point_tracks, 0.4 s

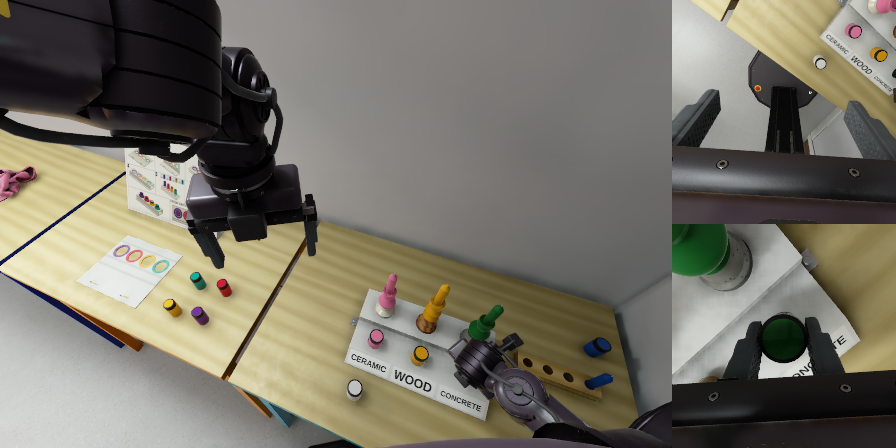R 323 345 693, 33 46 82, 53 63 -57, 36. L -94 36 389, 0 66 75, 99 -12 11, 110. Base. Camera 1651, 0 -66 -75
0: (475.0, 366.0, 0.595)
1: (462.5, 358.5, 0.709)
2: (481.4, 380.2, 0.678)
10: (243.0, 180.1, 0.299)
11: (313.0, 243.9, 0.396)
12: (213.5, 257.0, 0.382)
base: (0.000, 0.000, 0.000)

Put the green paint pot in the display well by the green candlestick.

0: (473.6, 367.7, 0.601)
1: (462.5, 361.4, 0.714)
2: (478.6, 379.9, 0.687)
10: (242.7, 180.6, 0.298)
11: (312.9, 244.3, 0.395)
12: (213.2, 257.4, 0.381)
